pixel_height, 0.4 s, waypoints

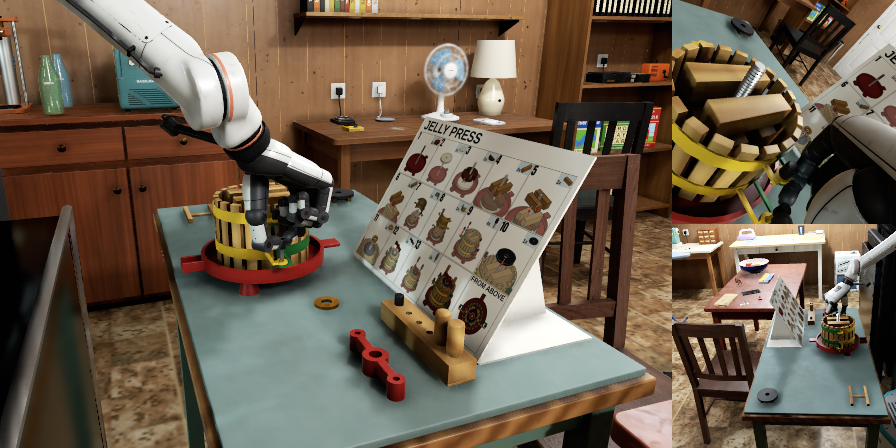R -81 311 826, 3 100 2, 61 -3 79, 1, tips 24 49 154, 26 80 156, 9 63 91, -15 60 82, -31 59 74. Base. Camera 414, 0 31 95, 100 0 0

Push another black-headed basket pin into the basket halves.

R284252095501500500499t501504499i501497498m500500500r500500500l501499501 B500500500
